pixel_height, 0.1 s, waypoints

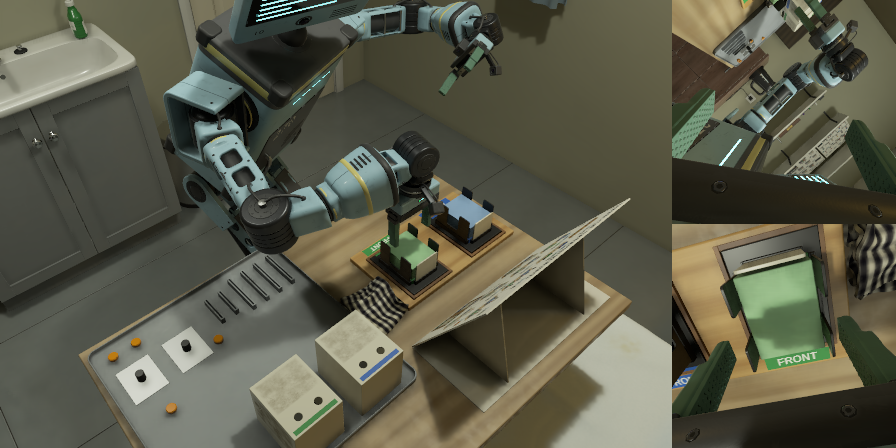R 127 898 905, 0 100 0, -77 0 -63, 86. L 275 774 1324, -52 20 -83, 38 -81 -44, 110. Base. Camera 1029, -3 69 72, 100 4 0

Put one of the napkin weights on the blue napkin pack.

R401233132500501500485 L455077256500501500500 B500500500
